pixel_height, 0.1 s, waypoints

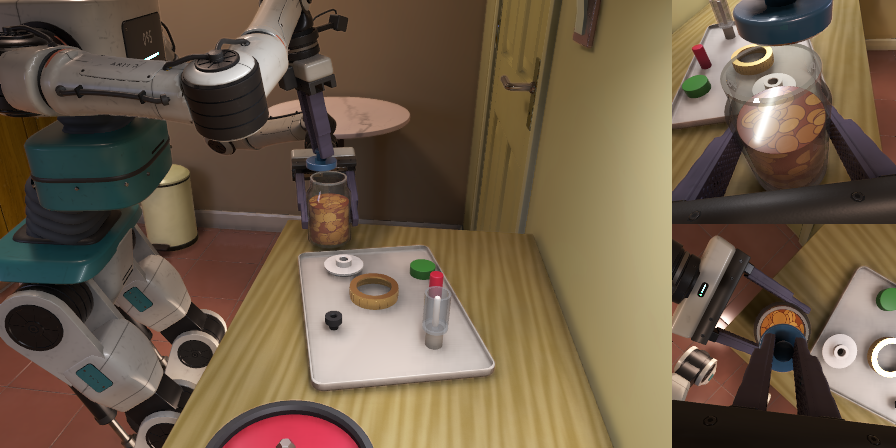R -27 294 917, 19 98 10, 45 0 -89, 20. L -16 432 911, 10 47 -88, -99 0 -11, 83. Camera 481, 0 44 90, 100 1 0

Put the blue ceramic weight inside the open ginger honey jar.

R329155170499500500480 L329218049500500500499
